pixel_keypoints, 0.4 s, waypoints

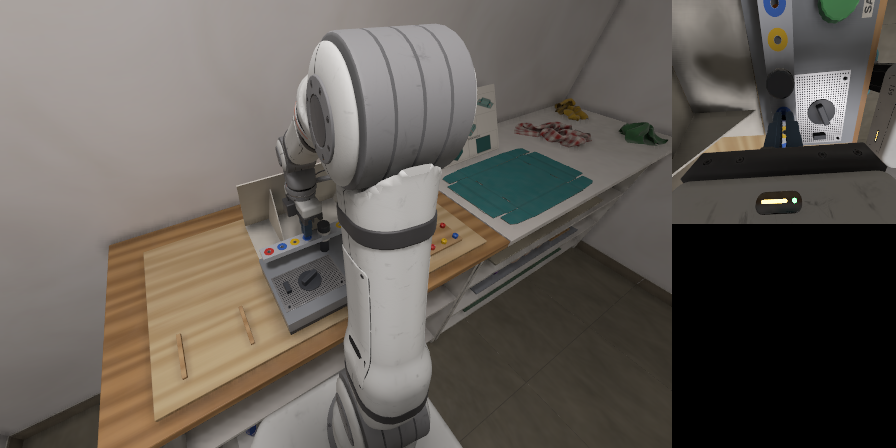R -76 16 699, 1 71 70, 49 61 -63, 5. Base. Camera 659, 0 -73 -69

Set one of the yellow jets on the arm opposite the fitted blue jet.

R465445483467495488472507481 B500500500
